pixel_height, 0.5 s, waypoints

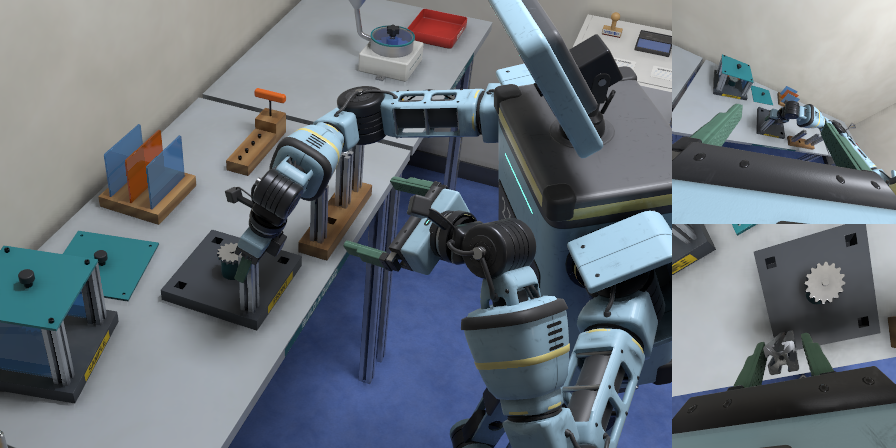R -134 1190 1365, -30 95 12, 39 0 92, 48. L 83 795 1027, -69 29 66, 55 -39 74, 110. Base. Camera 1325, 2 62 78, 100 -3 0

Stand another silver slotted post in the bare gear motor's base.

R250230216500500500500 L376215530 B500500500
